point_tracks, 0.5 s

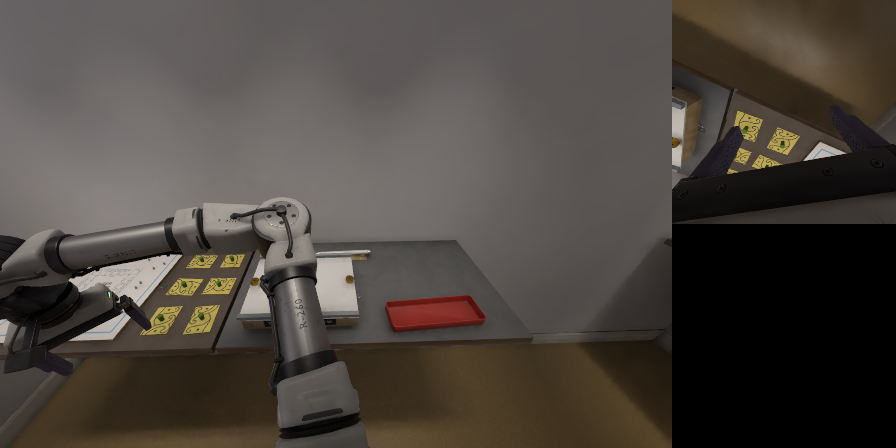R -434 228 426, 1 77 63, -75 42 -51, 110. Base. Camera 591, 0 -84 -54
0: (56.7, 309.6, 0.350)
1: (147.0, 321.0, 0.459)
2: (59.8, 368.6, 0.393)
base: (0.000, 0.000, 0.000)

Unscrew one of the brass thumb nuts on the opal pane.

0: (103.2, 289.5, 0.389)
1: (165.8, 314.9, 0.480)
2: (113.5, 334.8, 0.447)
